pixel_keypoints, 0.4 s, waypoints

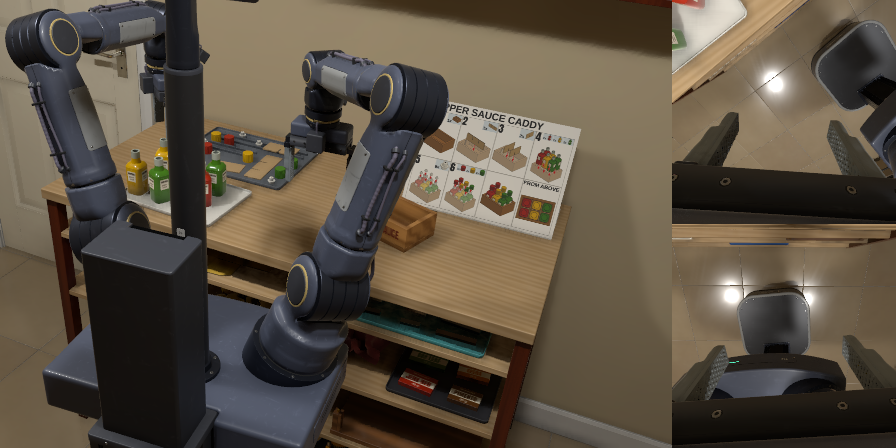R -34 -86 1412, -7 86 50, 95 21 -22, 110. L -367 -214 1548, -8 86 50, 44 48 -76, 85. Base. Camera 962, 7 -86 -50

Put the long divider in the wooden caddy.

R486348500 L339295540336385540347360538 B500500500
